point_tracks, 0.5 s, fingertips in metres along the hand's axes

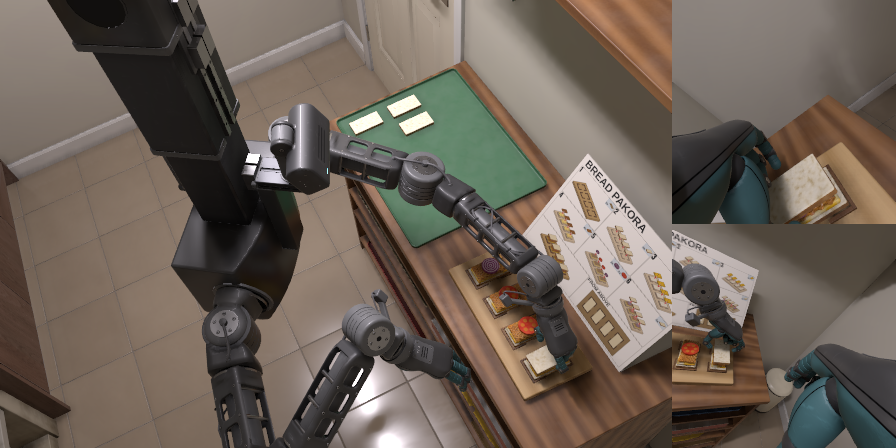R 188 280 1304, 15 52 84, 97 10 -23, 96, tips 15 -12 123, 21 106 124, 4 106 125, -13 107 122. L 489 296 1546, 14 51 85, -39 -76 52, 40, tips 15 -9 115, 15 -85 116, 6 -44 74, -10 -40 66. Base. Camera 2404, -14 -52 -84
0: (430.5, 345.3, 1.203)
1: (402.4, 363.7, 1.317)
2: (462.5, 372.8, 1.290)
3 thumb: (0.015, -0.012, 0.123)
4 index: (0.021, 0.106, 0.124)
5 middle: (0.004, 0.106, 0.125)
6 ring: (-0.013, 0.107, 0.122)
10: (555.5, 332.8, 1.445)
11: (541.3, 341.3, 1.562)
12: (555.8, 363.8, 1.531)
13 thumb: (0.015, -0.009, 0.115)
14 index: (0.015, -0.085, 0.116)
15 middle: (0.006, -0.044, 0.074)
16 ring: (-0.010, -0.040, 0.066)
base: (0.000, 0.000, 0.000)

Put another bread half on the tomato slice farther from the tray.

0: (430.6, 345.2, 1.203)
1: (402.4, 363.6, 1.317)
2: (462.5, 372.7, 1.291)
10: (533.8, 286.3, 1.478)
11: (521.4, 298.1, 1.595)
12: (535.2, 319.0, 1.564)
13 thumb: (0.015, -0.009, 0.116)
14 index: (0.015, -0.085, 0.117)
